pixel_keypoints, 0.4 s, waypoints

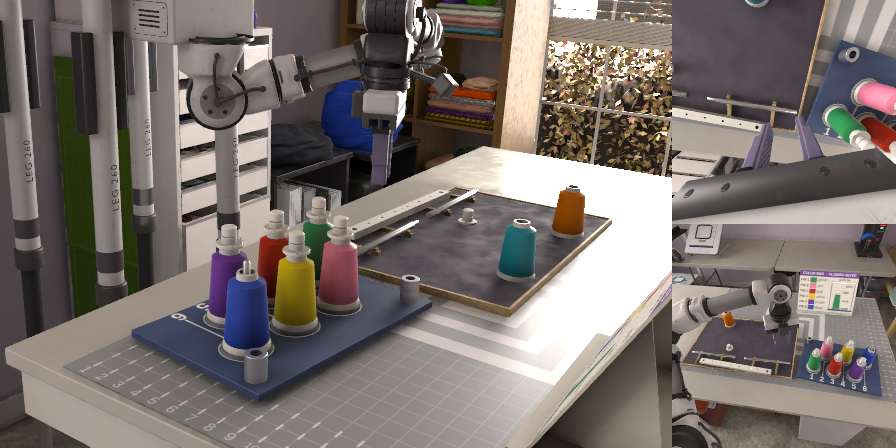R 64 -74 1130, -4 95 31, -18 30 -94, 32. Base. Camera 436, 4 -95 -32

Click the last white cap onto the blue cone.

R606310602601417597598429601
